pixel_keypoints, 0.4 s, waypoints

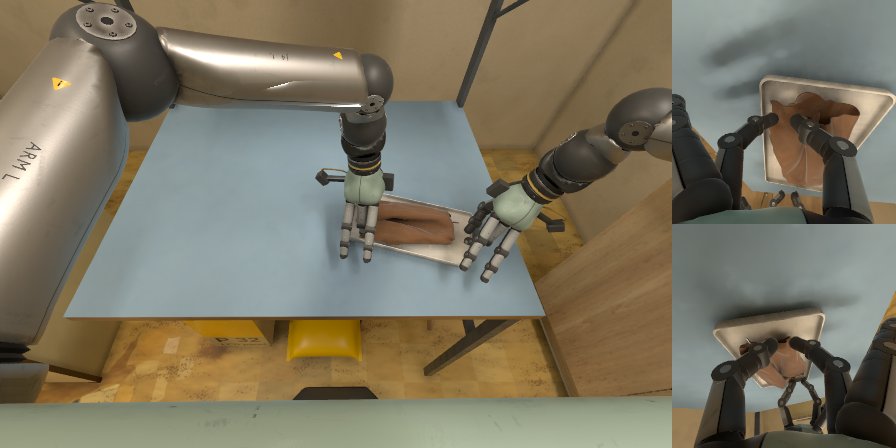R 279 20 627, -39 52 76, -29 72 -63, 12, tips 0 -16 145, 23 102 129, 0 14 147, -23 101 131. L 67 -3 658, 10 70 71, 29 -71 65, 12, tips 0 16 145, 23 -103 129, 0 -14 147, -23 -103 129. Base. Camera 575, 0 -57 -82

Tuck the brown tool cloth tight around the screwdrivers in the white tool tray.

R683463500633502503633524497t500500499i500499500m500500500r500502498 L528432507531488509528506503t500502500i500500500m500498500r500500500 B500500500
